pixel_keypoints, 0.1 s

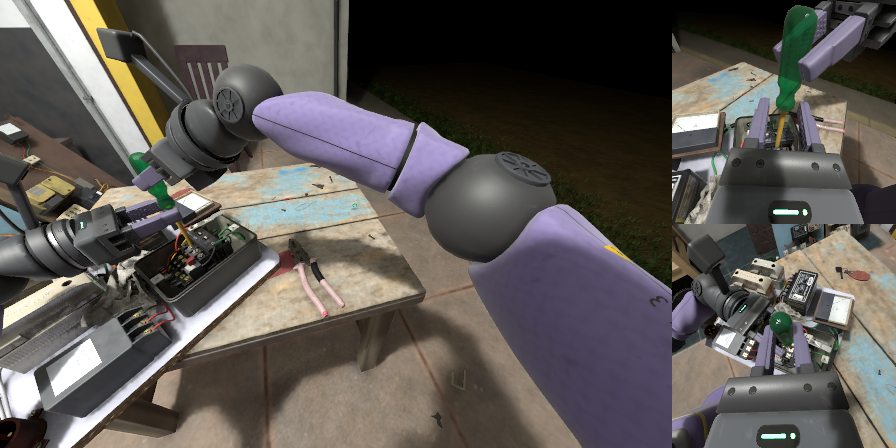R -233 -62 287, -86 28 42, 15 -66 74, 19. L -244 -21 324, 74 -45 50, 67 50 -55, 32. Camera 934, 0 -74 -68

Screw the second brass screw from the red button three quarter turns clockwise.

R377366507314435531324424482 L218551457338486500323464488
